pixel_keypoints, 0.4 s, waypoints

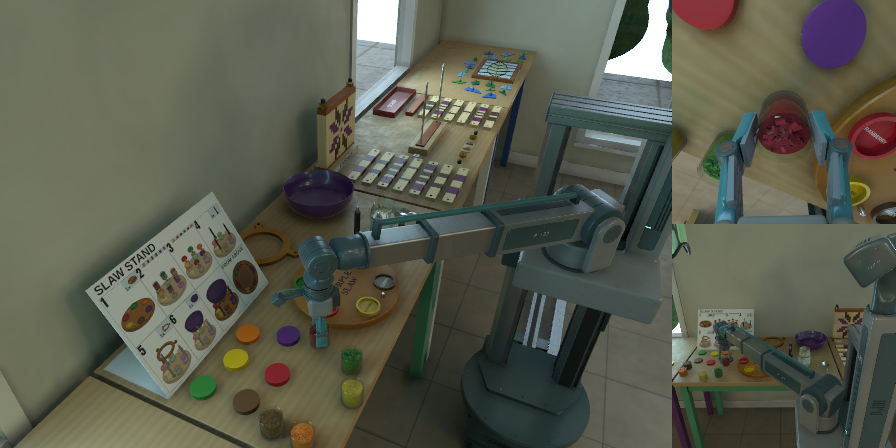R -39 257 1223, 0 82 58, -19 -56 80, 49. Base. Camera 971, 0 -82 -58

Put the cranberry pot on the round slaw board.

R488545550490614551486589544 B500500500
